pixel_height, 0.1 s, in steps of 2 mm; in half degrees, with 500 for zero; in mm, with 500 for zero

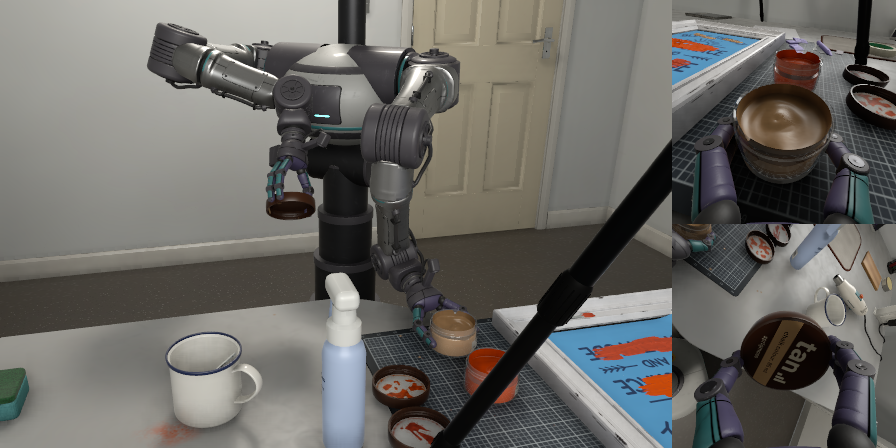R -64 282 832, 2 76 -65, -55 -54 -64, 65, tips 0 -38 97, 8 38 98, -8 40 98. L 163 449 736, 40 33 -85, -90 0 -43, 59, tips 0 34 98, 8 -36 98, -8 -36 98. Camera 1219, 0 36 93, 100 0 0

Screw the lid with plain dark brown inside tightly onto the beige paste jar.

R292201469500500500486t500525498i500482500m500481501 L450334385500500500485t500464488i500530494m500532494
